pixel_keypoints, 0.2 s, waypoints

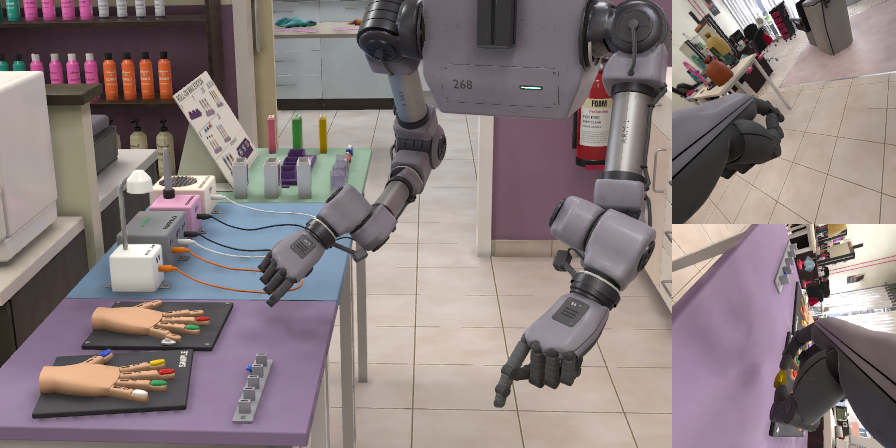R -122 139 1891, -59 69 41, -35 24 -90, 11, tips 15 28 108, 22 62 110, 5 44 67, -12 41 60, -27 39 54. L 264 220 1326, -10 95 31, 76 -13 64, 0, tips 27 -83 88, 26 -110 121, 5 -41 64, -11 -37 59, -27 -37 55. Base. Camera 739, -2 -95 -30

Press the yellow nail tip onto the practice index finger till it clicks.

R477555500436609498432613503t501503499i500497499m500500500r500500500l500500500 L715624500t500500500i500499500m500501500r500500500l500500500
